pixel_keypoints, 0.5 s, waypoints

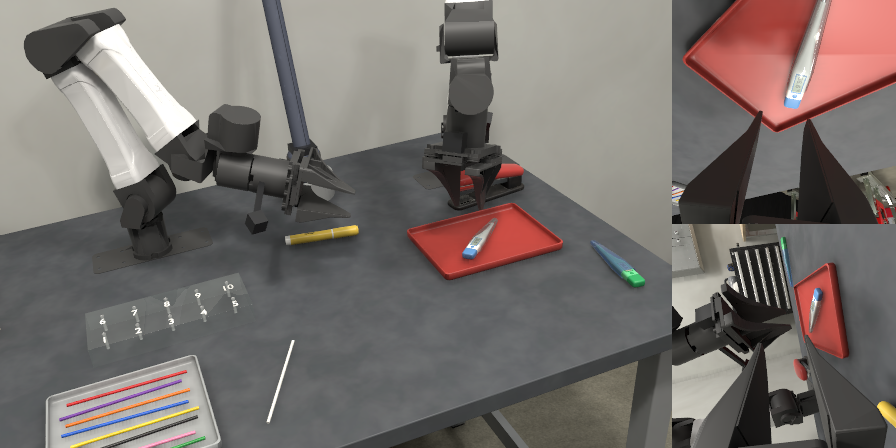R 13 -31 1032, 98 19 1, -18 89 41, 34. L 204 -36 1085, -4 97 25, 86 17 -49, 36. Camera 599, -9 -87 -49

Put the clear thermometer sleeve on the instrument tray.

R427443500511441500505492500 L638312508
